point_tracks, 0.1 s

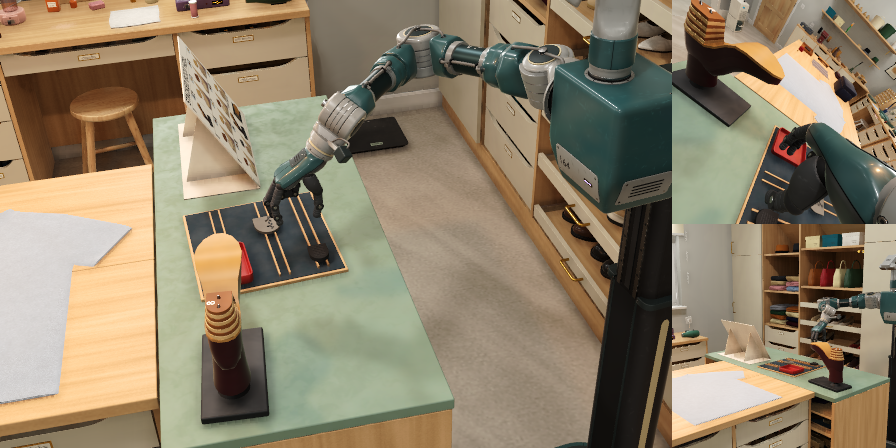R -77 -19 1736, 6 84 55, -98 14 -12, 60, tips 15 9 124, 23 84 126, 6 84 125, -10 40 66, -22 39 60. Base. Camera 1129, -6 -83 -56
0: (291.4, 161.0, 1.671)
1: (316.2, 210.7, 1.741)
2: (276.5, 216.3, 1.732)
3: (0.015, 0.009, 0.124)
4: (0.023, 0.084, 0.126)
5: (0.006, 0.084, 0.125)
6: (-0.010, 0.040, 0.066)
7: (-0.022, 0.039, 0.060)
base: (0.000, 0.000, 0.000)

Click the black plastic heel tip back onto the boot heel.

0: (300.0, 170.8, 1.724)
1: (323.8, 218.4, 1.795)
2: (285.2, 224.4, 1.784)
7: (-0.021, 0.039, 0.060)
